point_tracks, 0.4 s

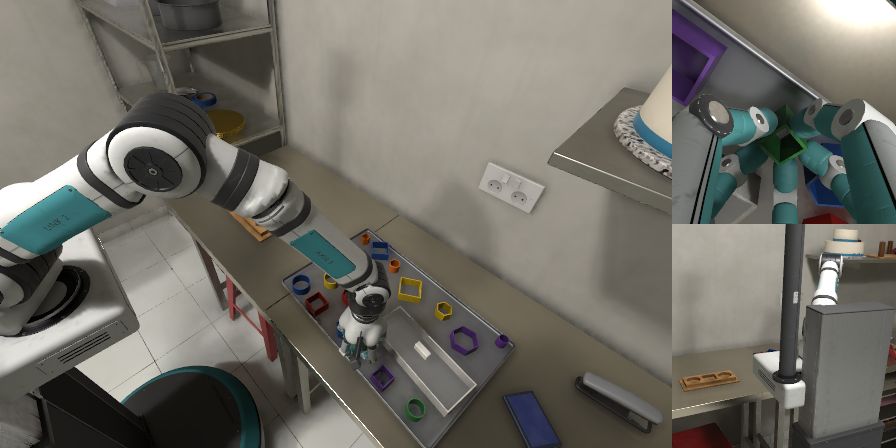R 57 295 788, -3 72 69, -39 -64 66, 23, tips 0 -21 146, 19 -6 145, 10 16 145, -11 16 146, -18 -6 146. Base. Camera 1595, 3 -72 -69
0: (362.9, 318.4, 0.705)
1: (362.6, 352.2, 0.774)
2: (354.8, 336.3, 0.803)
3: (0.000, -0.021, 0.146)
4: (0.019, -0.006, 0.145)
5: (0.010, 0.016, 0.145)
6: (-0.011, 0.016, 0.146)
7: (-0.018, -0.006, 0.146)
base: (0.000, 0.000, 0.000)

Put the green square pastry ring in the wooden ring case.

0: (356.6, 290.5, 0.676)
1: (355.8, 325.5, 0.749)
2: (350.0, 315.1, 0.768)
3: (0.000, -0.018, 0.144)
4: (0.014, -0.006, 0.144)
5: (0.011, 0.013, 0.145)
6: (-0.010, 0.013, 0.145)
7: (-0.014, -0.005, 0.144)
